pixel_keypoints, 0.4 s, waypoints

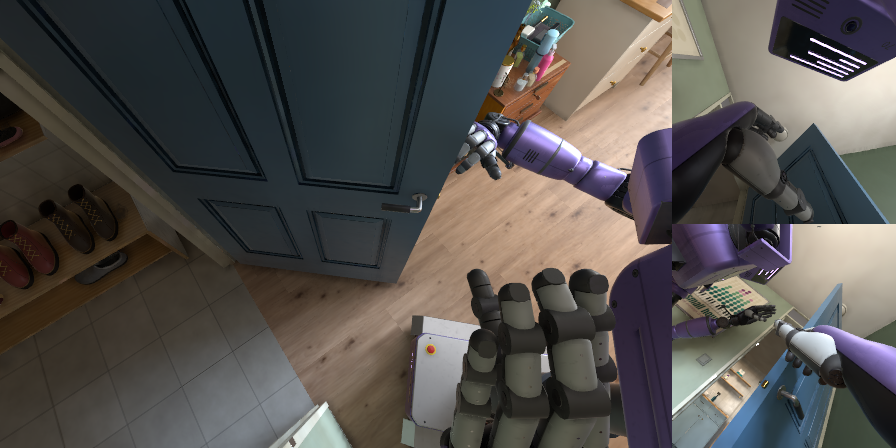R 323 -135 971, -74 67 -5, -9 -16 -98, 0, tips 113 167 140, 40 140 183, 8 147 195, -23 137 185, -56 120 159. L 193 72 358, -9 -99 13, 5 13 99, 168, tips 26 19 216, 37 -183 218, 7 -183 219, -22 -184 213, -49 -181 180. Camera 1867, -5 -41 -91

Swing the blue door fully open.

R654432464619467459623466457t499500501m500500500r500500500l500501499 L694772499642590500731610500t500500500i500500500m500500500r500500500l500500500
